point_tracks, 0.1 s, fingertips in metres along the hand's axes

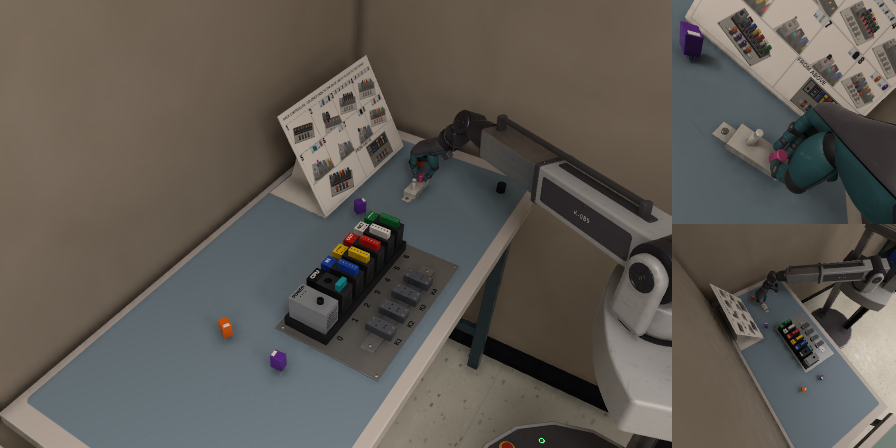R 242 -138 1867, -2 76 65, -83 -38 41, 10, tips 16 35 121, 23 61 122, 6 60 122, -8 30 71, -17 30 62. Base. Camera 1142, 1 -76 -65
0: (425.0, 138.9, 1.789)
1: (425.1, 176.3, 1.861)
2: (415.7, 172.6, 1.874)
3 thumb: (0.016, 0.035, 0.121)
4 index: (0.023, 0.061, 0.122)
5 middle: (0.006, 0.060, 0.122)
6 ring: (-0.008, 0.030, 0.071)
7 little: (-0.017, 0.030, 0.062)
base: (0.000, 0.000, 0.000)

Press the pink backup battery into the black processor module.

0: (425.2, 137.5, 1.786)
1: (423.7, 174.5, 1.860)
2: (417.5, 172.0, 1.868)
3 thumb: (0.016, 0.043, 0.118)
4 index: (0.023, 0.058, 0.122)
5 middle: (0.005, 0.054, 0.120)
6 ring: (-0.008, 0.029, 0.067)
7 little: (-0.016, 0.030, 0.059)
